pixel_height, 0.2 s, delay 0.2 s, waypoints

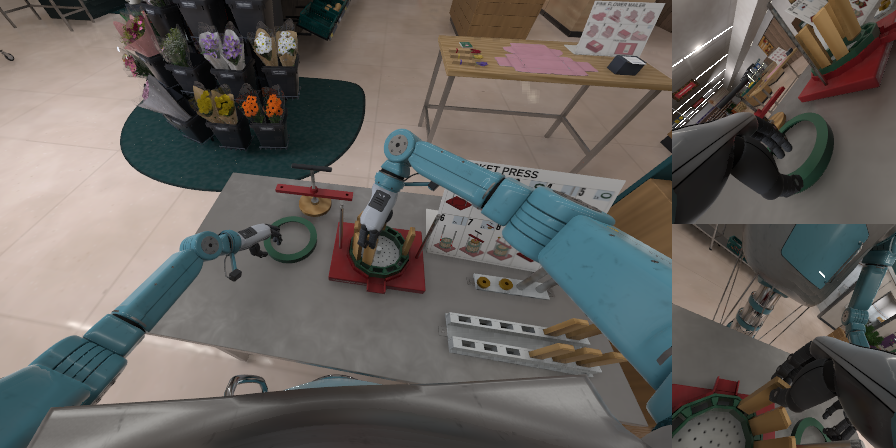R 89 502 331, -2 100 -4, -60 -4 -80, 7, tips 15 36 125, 24 57 126, 7 59 126. L -200 643 397, 15 97 18, -62 23 -75, 36, tips 15 -22 124, 24 -72 125, 7 -72 125. Base. Head -3 53. Camera 695, 0 80 60, 100 0 0

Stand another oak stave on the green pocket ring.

R369239187501504501493t502515495i498491497m499494497 L270246053500500500499t500500500m500500500 B500500500 E502500
